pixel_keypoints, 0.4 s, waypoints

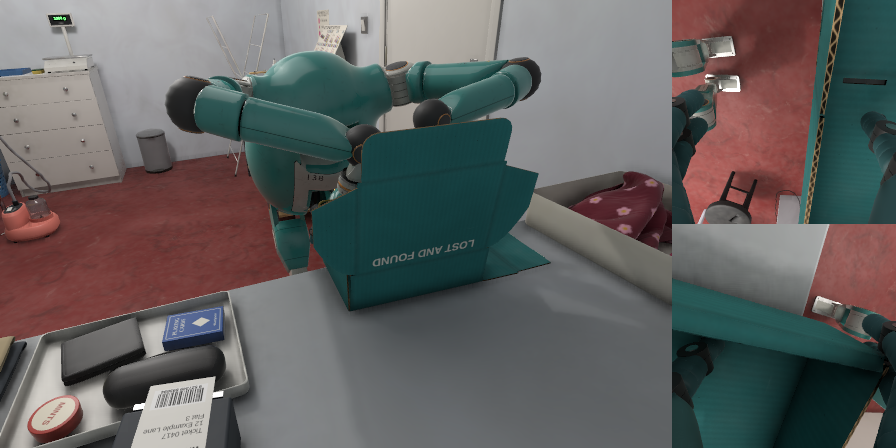R 3 60 802, -18 81 56, -61 -54 58, 105, tips 0 -56 148, 12 66 147, -12 67 146. L 192 -8 910, 2 85 53, 26 50 -82, 120, tips 0 69 146, 12 -67 147, -12 -68 147. Base. Camera 1238, -4 -89 -46

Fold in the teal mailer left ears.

R513472501520576504480517504t500494499i500499501m500498501 L587420502598518500570470505t500500500i500500500m500500500 B500500500
